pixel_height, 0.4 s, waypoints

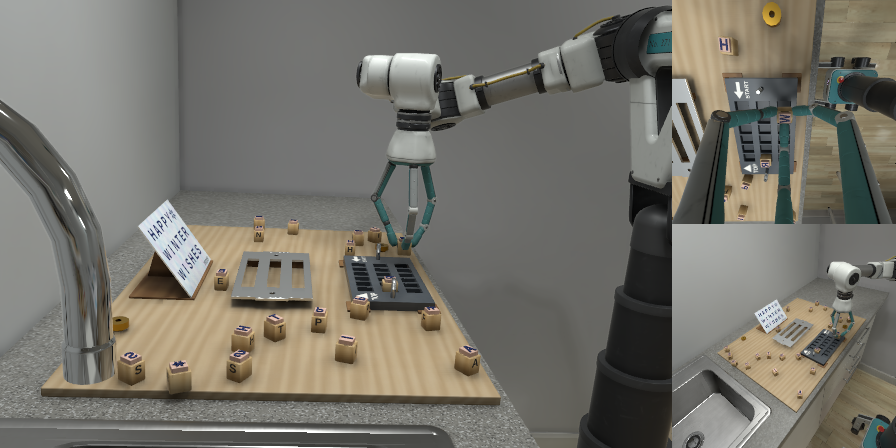R 139 285 1014, 0 100 0, 89 0 -45, 21, tips 0 -17 199, 16 10 199, -12 7 198. Base. Camera 360, 1 25 97, 100 -5 0

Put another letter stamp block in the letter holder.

R401251054500500500485t500508498i491490496m503499499 B500500500
